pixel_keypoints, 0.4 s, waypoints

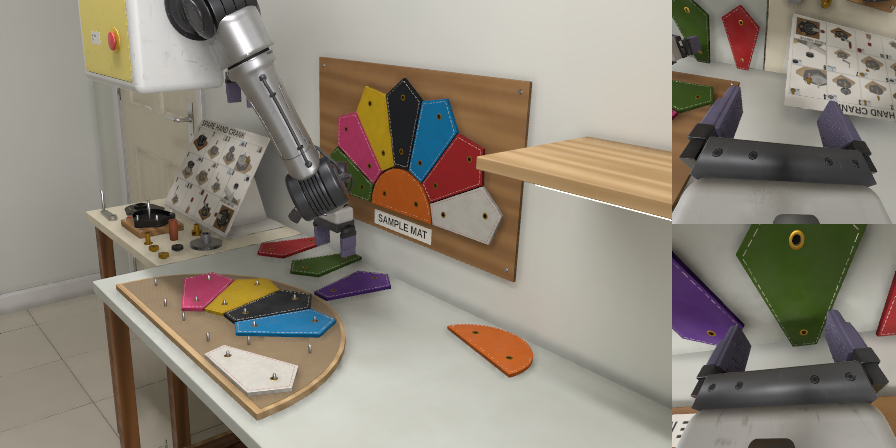R -2 52 1728, 4 94 34, -59 -25 77, 94. L -240 -323 1846, 0 95 31, -59 -25 77, 94. Base. Camera 639, 0 -95 -31

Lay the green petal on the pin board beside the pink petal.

R494463518511541518484522517 L406244500397310500418318500
